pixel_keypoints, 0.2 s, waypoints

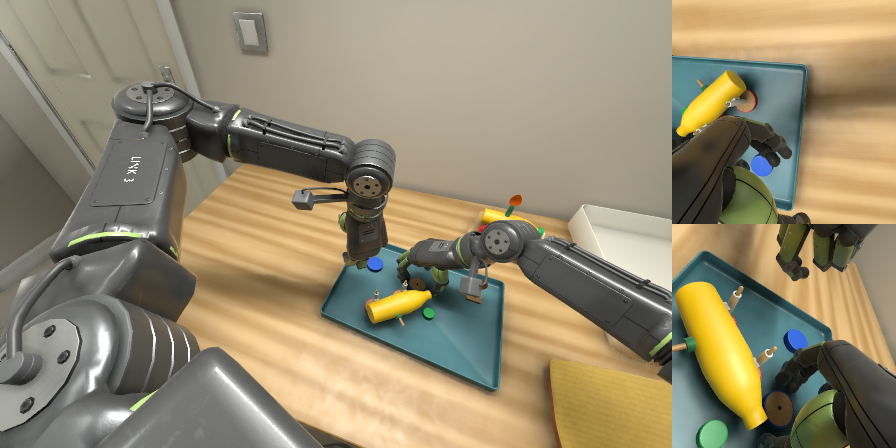R 181 130 617, 0 72 70, -79 -42 43, 50, tips 15 14 124, 24 79 125, 6 79 125, -10 40 66, -21 39 60. L 22 30 589, -20 1 98, -24 -97 -4, 56, tips 14 -11 124, 24 -82 125, 6 -82 125, -10 -40 66, -22 -40 59. Base. Camera 1348, 0 -72 -70

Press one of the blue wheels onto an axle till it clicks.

R594533502595599504568576499t500503500i500498500m500498500r500500500l500500500 L526523495506496497514544495t501497500i500501500m500501500r500500500l500500500 B500500500
